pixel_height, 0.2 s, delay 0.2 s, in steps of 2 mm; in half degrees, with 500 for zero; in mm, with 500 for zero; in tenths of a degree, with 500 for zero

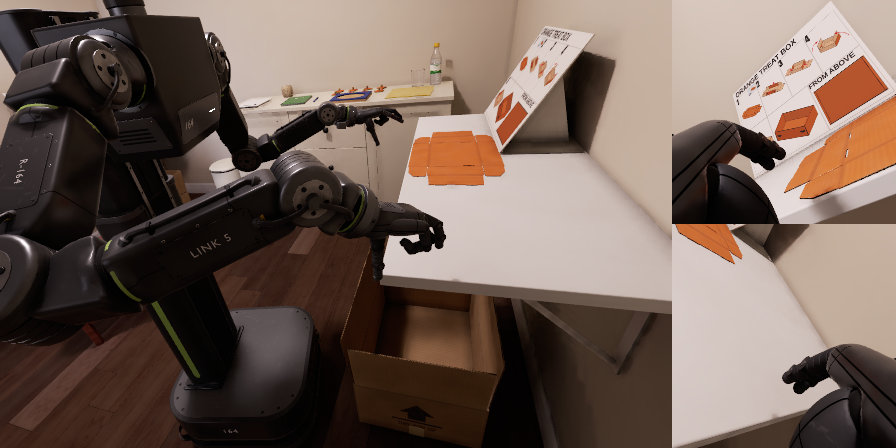R 66 295 369, 21 98 3, 90 -21 39, 81, tips 13 -11 103, 20 89 104, 5 90 105, -9 34 55, -18 32 50. L 131 306 1023, 62 79 -6, -79 61 -11, 81, tips 13 11 103, 20 -89 104, 5 -89 105, -9 -34 56, -18 -33 51. Base. Camera 1169, -7 52 85, 99 13 0

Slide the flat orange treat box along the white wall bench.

R427218454499492478500t500500500m500500500r500500501l501500500 L422118450517534515500t500500500r500500500l500500500
